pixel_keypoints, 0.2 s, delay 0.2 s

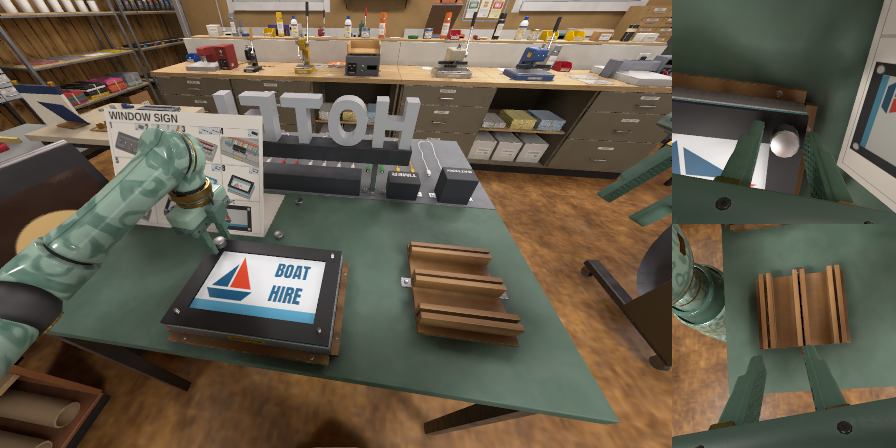R 365 -26 278, -44 64 63, 0 -70 72, 35. L -267 39 509, -1 72 70, 23 -68 70, 38. Base. Head 0 44. Camera 450, 0 -72 -70

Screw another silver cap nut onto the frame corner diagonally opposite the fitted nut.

R904329499 L358457472390507484373538471 B500500500
